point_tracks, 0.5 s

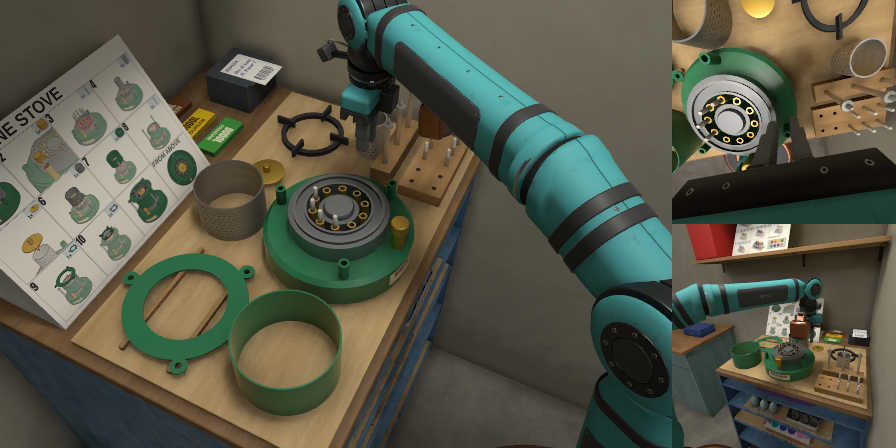R 50 -142 982, -1 66 75, 44 -67 60, 17. Camera 827, 0 -66 -75
0: (368.7, 77.6, 0.892)
1: (360.3, 144.8, 0.971)
2: (369.5, 131.8, 0.993)

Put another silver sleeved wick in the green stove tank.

0: (430.2, 67.8, 0.989)
1: (418.4, 129.5, 1.068)
2: (425.6, 117.8, 1.090)
